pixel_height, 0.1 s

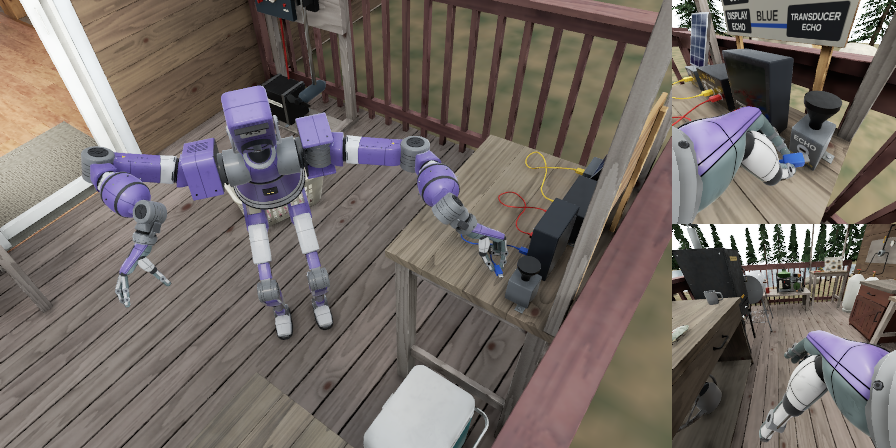R -635 1102 844, 30 82 -49, -85 0 -53, 96, tips 15 -12 123, 21 106 124, 4 106 125, -13 107 122. L 349 1182 929, 15 81 -56, -96 -1 -27, 5, tips 15 -32 124, 17 -59 126, 7 -45 63, -10 -43 56. Base. Camera 1256, -7 72 69, 100 10 0

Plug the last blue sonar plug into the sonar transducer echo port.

R146292155t500500500i500500500r500500500 L494264075500481500495t504468486i505531483m500500500r500500500
